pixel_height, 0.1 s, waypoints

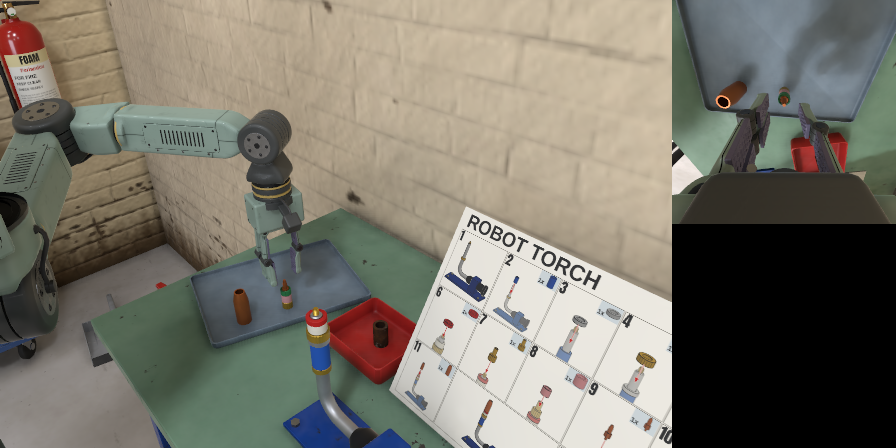R -132 580 836, 0 100 0, 88 0 47, 38. Base. Camera 673, -3 51 86, 100 7 0

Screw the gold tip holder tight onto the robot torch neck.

R285289042 B500500500
